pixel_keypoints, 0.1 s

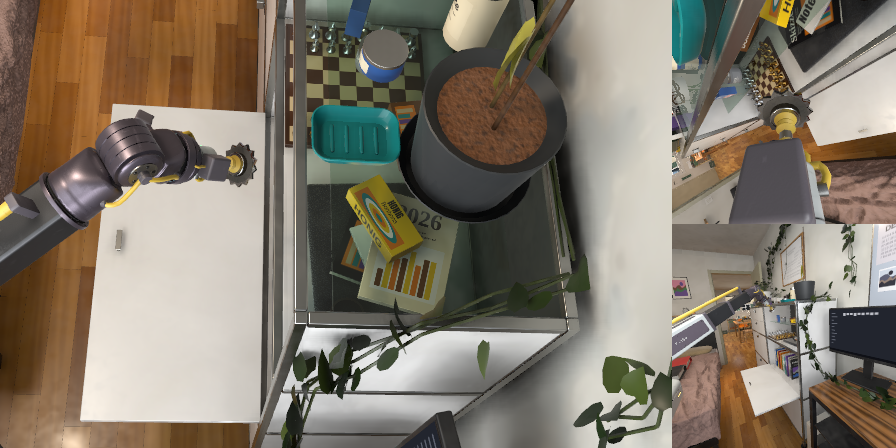R -144 -85 1194, 56 1 83, -31 93 20, 0. Camera 1782, 14 -41 -90

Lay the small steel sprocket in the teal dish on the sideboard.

R344376478404386483399406482
